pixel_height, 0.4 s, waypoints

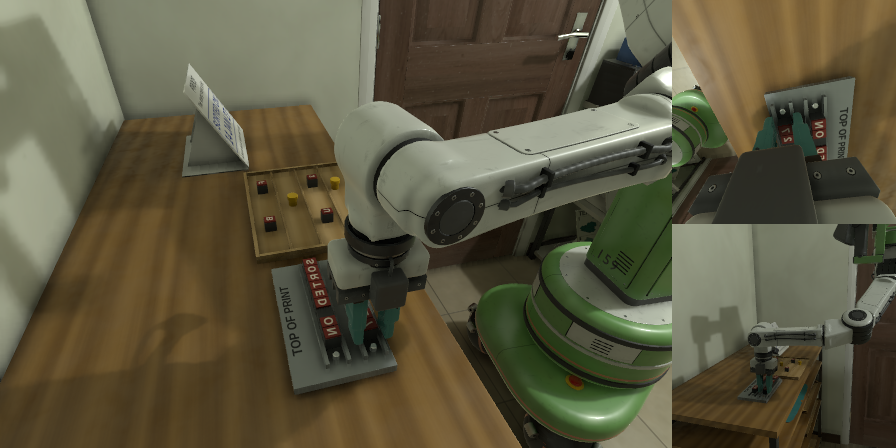R 43 372 304, -1 100 0, -97 0 -25, 26. Base. Camera 412, 0 59 81, 100 0 0

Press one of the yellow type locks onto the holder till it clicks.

R370311063500500500500 B500500500
